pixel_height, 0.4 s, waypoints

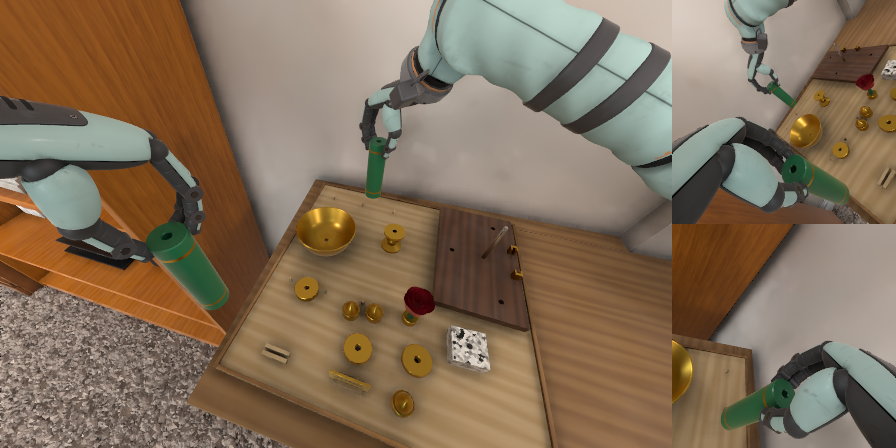R 71 216 369, 0 100 0, -51 0 86, 22, tips 13 22 104, 20 56 105, 5 56 105. L -135 149 126, 0 100 0, -55 0 -83, 20, tips 13 -23 104, 20 -57 105, 6 -53 104. Base. Head 0 21. Camera 369, 0 74 67, 100 0 0

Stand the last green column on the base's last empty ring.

R426115223500500500486t501514496i499491498m500493497 L163233220500499500486t501486496i498509498m500505498 B500500500
